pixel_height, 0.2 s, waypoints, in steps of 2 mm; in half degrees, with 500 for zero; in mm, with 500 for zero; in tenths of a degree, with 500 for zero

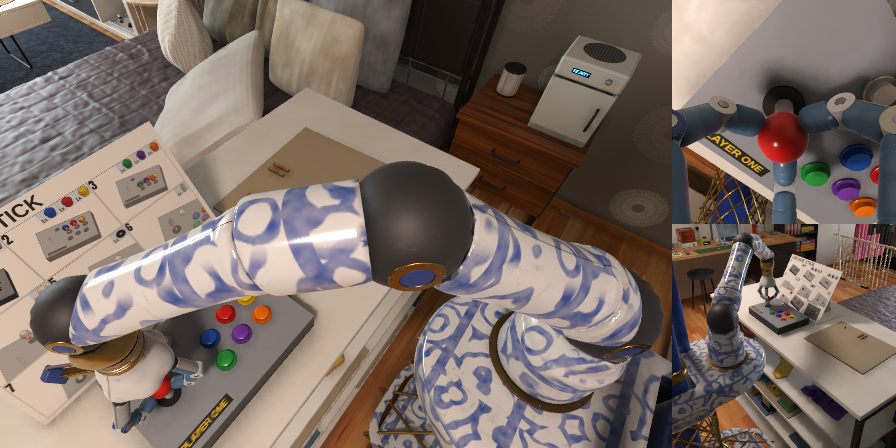R -243 604 159, -1 100 -1, 32 1 95, 29, tips 0 -23 132, 21 8 132, -19 12 132. Base. Camera 1505, 2 79 62, 100 -3 0

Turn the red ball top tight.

R161386451500501500486t500501499i497501499m501498500 B500500500
